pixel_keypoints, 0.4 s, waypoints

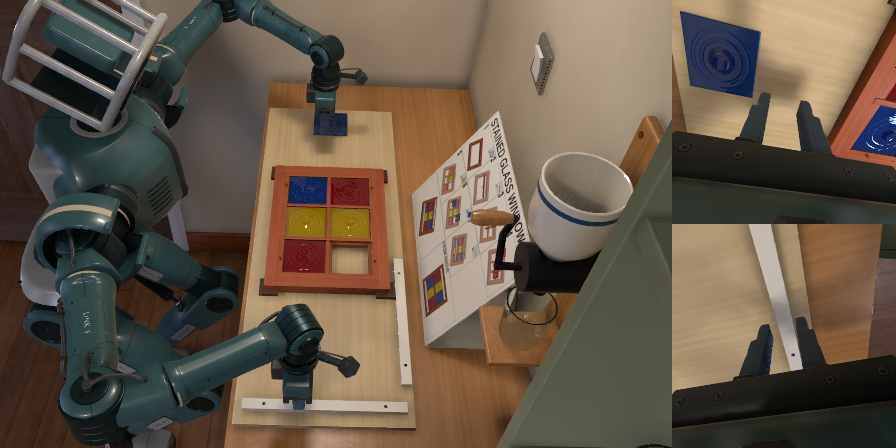R -64 298 1146, -4 67 74, -1 74 -67, 28. L -28 -244 1612, -4 67 74, -1 74 -67, 32. Base. Camera 1118, 4 -67 -74

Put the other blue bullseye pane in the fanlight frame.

R462699500 L496265539495334538494315537 B500500500
